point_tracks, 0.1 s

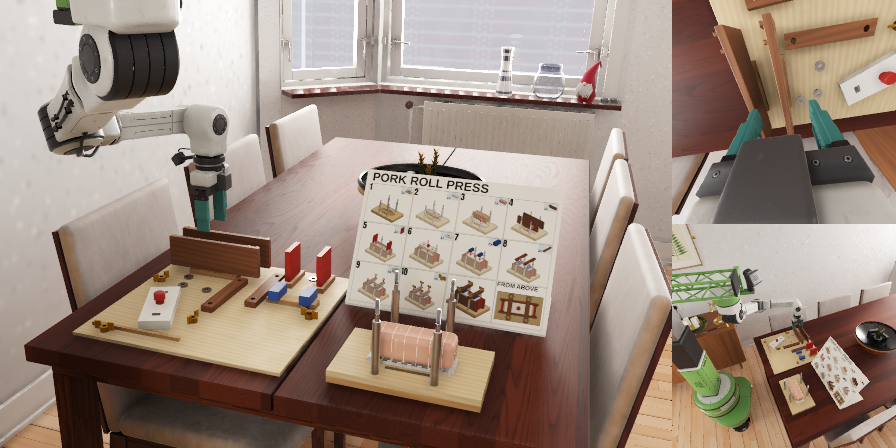R -280 -8 1654, -1 94 34, -32 31 -89, 68. Base. Camera 694, 2 -94 -33
0: (208.6, 168.0, 1.614)
1: (220.0, 213.5, 1.694)
2: (201.4, 225.5, 1.615)
base: (0.000, 0.000, 0.000)

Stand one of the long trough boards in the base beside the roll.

0: (210.5, 175.8, 1.620)
1: (217.9, 223.1, 1.684)
2: (206.5, 230.6, 1.636)
